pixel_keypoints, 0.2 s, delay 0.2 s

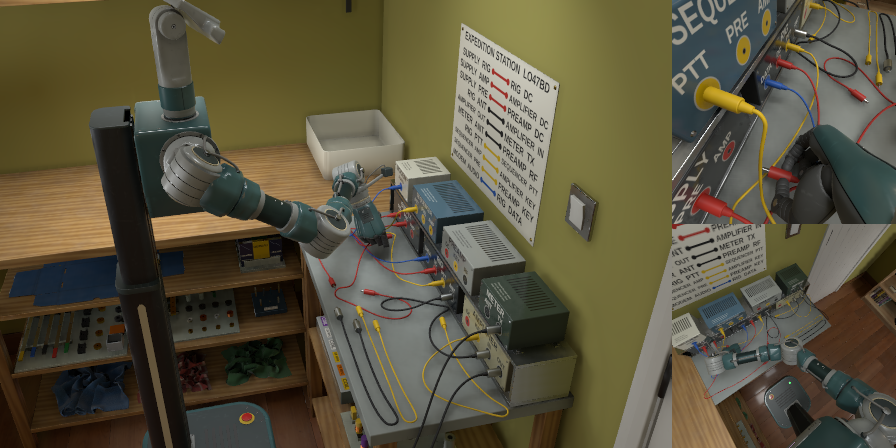R 140 45 1890, 36 53 77, 21 76 -62, 2, tips 17 34 107, 18 56 108, 6 46 62, -11 43 55, -22 42 51. Base. Camera 1031, -1 -86 -51

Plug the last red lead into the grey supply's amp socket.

R548484502561516500562521503t502516491i503485491m500500500r500500500l501500500 B500500500
